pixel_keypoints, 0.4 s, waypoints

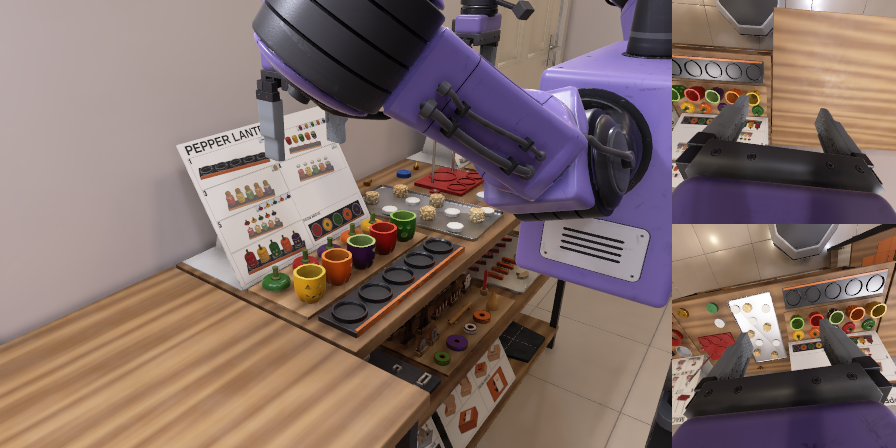R 260 -266 1007, 2 91 42, -62 34 -71, 94. L -38 -107 687, 2 91 42, -72 31 -63, 94. Base. Camera 1341, -2 -91 -42

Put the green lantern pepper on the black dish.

R641188498648283498622296498 L466230498 B501500573
